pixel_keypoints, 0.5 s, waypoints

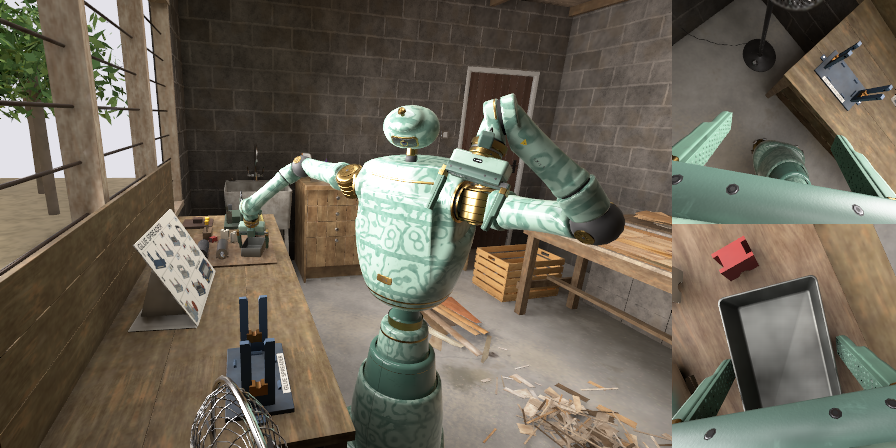R -381 98 1739, -4 83 56, 100 2 5, 110. L 244 -21 751, -41 91 5, -73 -36 58, 110. Base. Camera 616, 4 -96 -27

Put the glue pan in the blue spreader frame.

R415498500408530500428530500 L646401499592467500651501500 B500501500
